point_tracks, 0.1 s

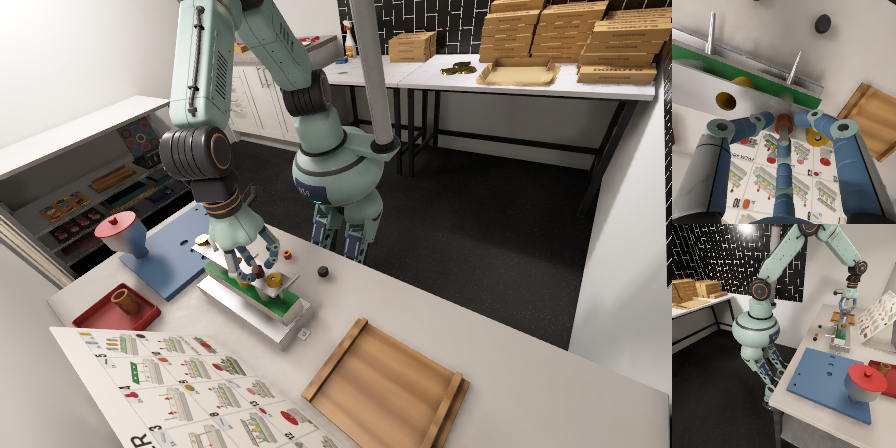R -159 84 606, 16 74 65, 69 38 -61, 28, tips 0 -22 146, 19 11 146, -19 12 146. Base. Camera 1397, -17 -74 -65
0: (232.0, 220.1, 0.528)
1: (248.9, 259.6, 0.621)
2: (261.8, 271.0, 0.591)
3: (0.000, -0.022, 0.146)
4: (0.019, 0.011, 0.146)
5: (-0.019, 0.012, 0.146)
base: (0.000, 0.000, 0.000)

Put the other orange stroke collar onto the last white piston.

0: (226.8, 210.1, 0.513)
1: (244.9, 252.1, 0.606)
2: (258.0, 263.4, 0.576)
5: (-0.020, 0.011, 0.146)
